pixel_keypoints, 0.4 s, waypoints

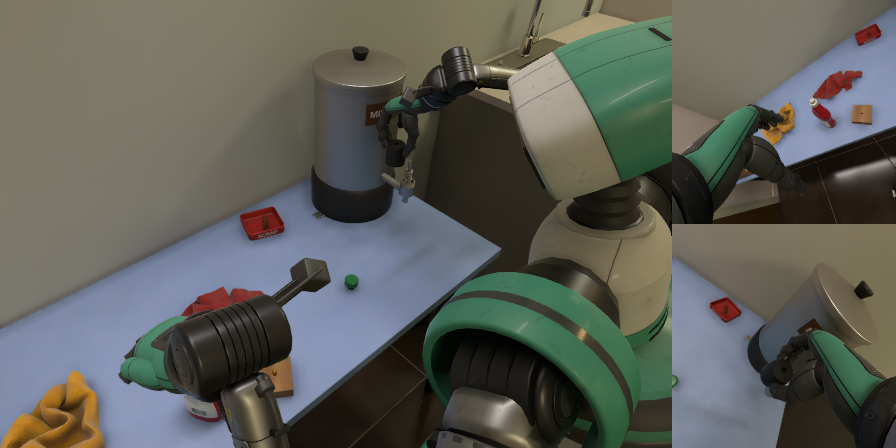R 126 -162 1008, -3 75 66, -64 -52 57, 36, tips 15 20 124, 24 71 125, 6 70 125, -10 43 56, -22 42 51. L -146 177 516, -2 76 65, 77 43 -47, 96, tips 15 12 123, 21 -106 124, 4 -106 125, -13 -107 122, -28 -104 102. Base. Camera 801, 3 -76 -65

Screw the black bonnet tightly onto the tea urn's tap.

R586276535585362536572350529t501513498i499493499m500495499r500500500l501499500 L342638499399796499330699499 B500500500
